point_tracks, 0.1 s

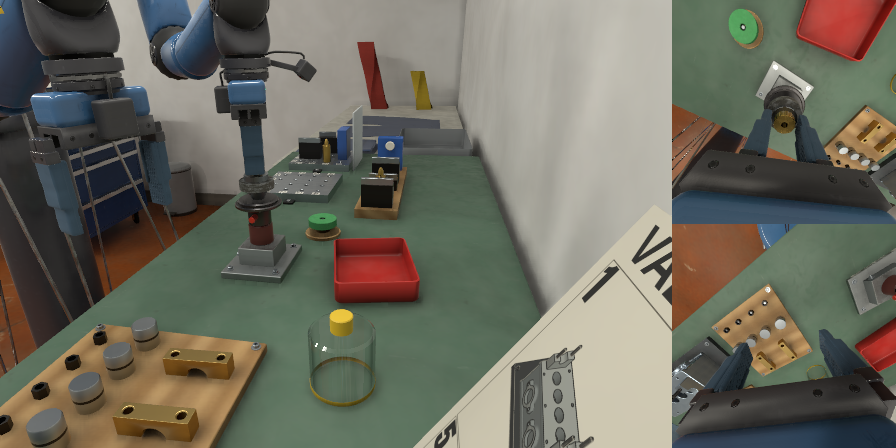R -238 -19 477, 5 93 36, 57 -32 76, 94. L -125 -93 670, 2 92 38, 16 37 -91, 35. Camera 340, -2 -92 -38
0: (90.1, 91.5, 0.434)
1: (63.9, 222.4, 0.434)
2: (163.1, 191.5, 0.520)
10: (246.2, 80.3, 0.624)
11: (253.6, 166.8, 0.645)
12: (254.0, 158.0, 0.695)

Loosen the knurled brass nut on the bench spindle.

10: (246.2, 79.8, 0.624)
11: (253.6, 165.0, 0.652)
12: (253.9, 158.8, 0.687)
